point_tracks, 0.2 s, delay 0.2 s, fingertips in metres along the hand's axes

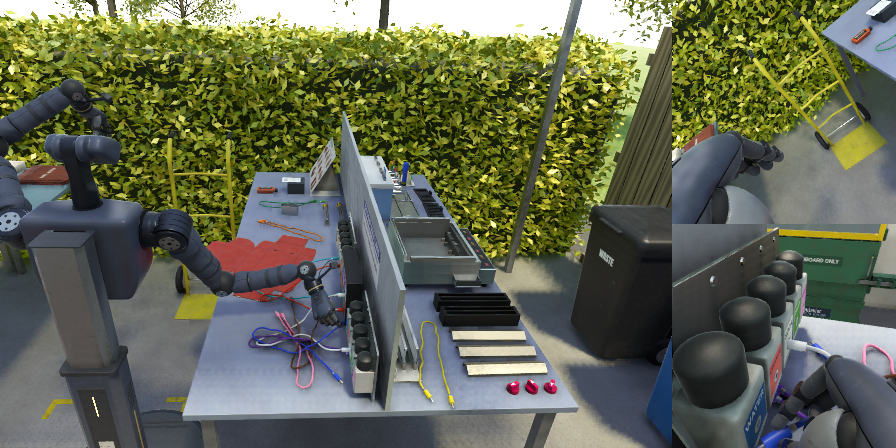R 15 351 1550, 55 74 38, 1 44 -90, 0, tips 4 38 122, 18 54 125, 7 45 62, -11 43 56, -22 42 50. L -887 -325 1660, -4 89 45, 6 45 -89, 96, tips 15 12 123, 21 -106 124, 4 -106 125, -13 -107 122, -28 -104 102. Base. Camera 1081, 4 -89 -45
0: (320.1, 299.2, 1.504)
1: (339.1, 320.4, 1.559)
2: (339.2, 324.1, 1.541)
3 thumb: (0.004, 0.038, 0.122)
4 index: (0.018, 0.054, 0.125)
5 middle: (0.007, 0.045, 0.062)
6 ring: (-0.011, 0.043, 0.056)
7 little: (-0.022, 0.042, 0.050)
10: (94.4, 105.3, 1.606)
11: (94.4, 141.8, 1.608)
12: (107.3, 133.3, 1.711)
13 thumb: (0.015, 0.012, 0.123)
14 index: (0.021, -0.106, 0.124)
15 middle: (0.004, -0.106, 0.125)
16 ring: (-0.013, -0.107, 0.122)
17 little: (-0.028, -0.104, 0.102)
base: (0.000, 0.000, 0.000)

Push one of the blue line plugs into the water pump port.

0: (317.3, 299.7, 1.504)
1: (336.4, 320.9, 1.558)
2: (336.5, 324.7, 1.540)
3 thumb: (0.004, 0.035, 0.122)
4 index: (0.017, 0.057, 0.124)
6 ring: (-0.010, 0.043, 0.056)
7 little: (-0.021, 0.042, 0.051)
10: (94.6, 105.3, 1.606)
11: (94.6, 141.8, 1.608)
12: (107.4, 133.3, 1.711)
